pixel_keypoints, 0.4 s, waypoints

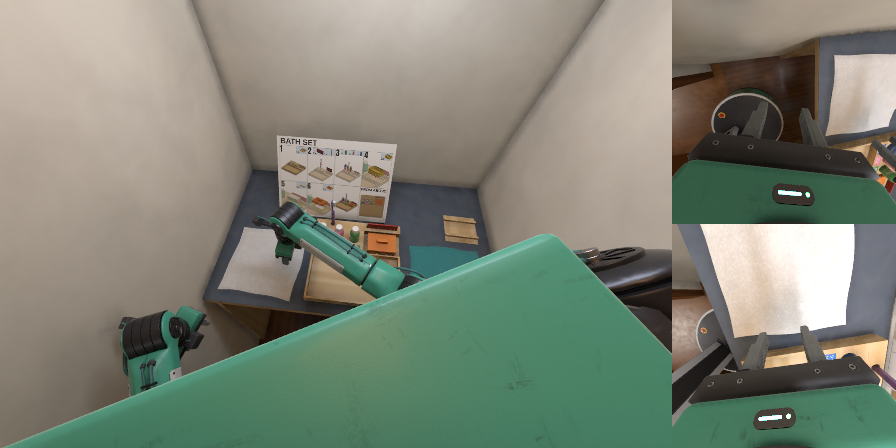R -156 97 876, -14 53 84, 14 -83 54, 48. L -354 280 689, -7 37 93, 39 -84 37, 48. Base. Head -21 57. Camera 889, 0 -55 -84

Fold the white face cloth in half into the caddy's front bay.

R450518521448558520453530519 L339662500369642500354681500 B500500500
